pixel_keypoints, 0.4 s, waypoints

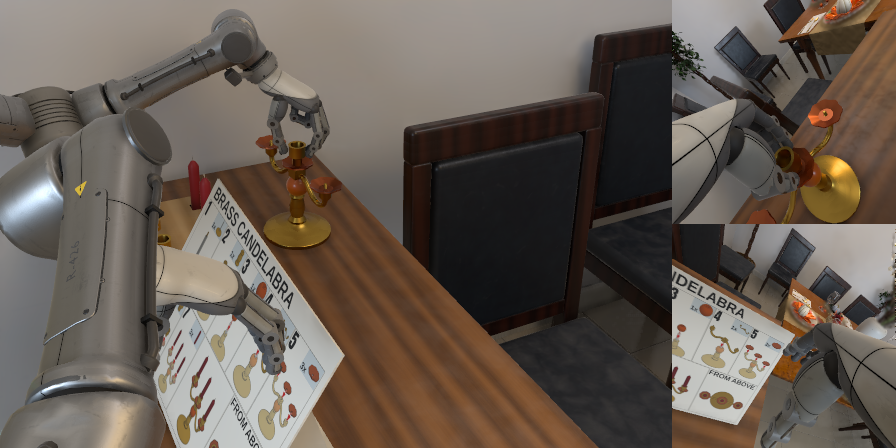R -129 132 758, -2 85 53, 97 -12 22, 104, tips 9 -10 133, 25 112 135, 7 113 135, -11 113 131. L -71 -140 1399, -3 85 53, -100 -2 -2, 31, tips 15 -26 134, 26 -73 135, 7 -74 135, -11 -47 60. Base. Camera 806, 2 -85 -53

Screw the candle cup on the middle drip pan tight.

R363548501308710499432683500 L460294500450393487471378512t500501500i500498500m500498500r500503507 B500500500
